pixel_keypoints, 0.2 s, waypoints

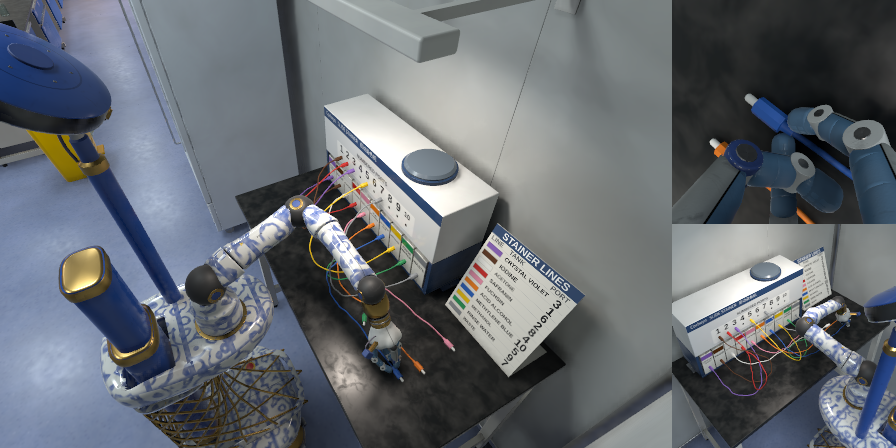R 163 404 1057, 28 92 29, -39 -16 90, 20, tips 0 28 102, 11 5 146, -11 6 146. Base. Camera 1892, -3 -71 -70

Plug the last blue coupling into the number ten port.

R546658501561718497552705504t500500500i501506502m498503503 B500500500
